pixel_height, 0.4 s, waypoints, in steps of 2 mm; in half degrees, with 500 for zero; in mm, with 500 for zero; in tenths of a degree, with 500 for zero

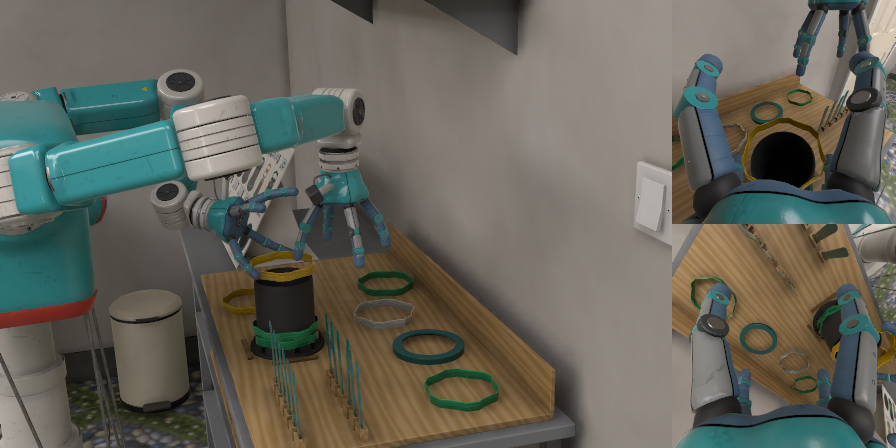R -8 435 1319, 0 100 0, -34 0 94, 126, tips 0 -73 123, 72 0 123, 0 72 123, -72 0 123. L -120 448 1459, 90 14 -41, -21 -70 -69, 126, tips 0 81 118, 79 0 119, 0 -86 115, -85 0 115. Base. Camera 1492, -1 29 96, 100 4 0

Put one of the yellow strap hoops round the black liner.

R342246529 L276234519500499500500t500501500i500500501m500507504r505500503
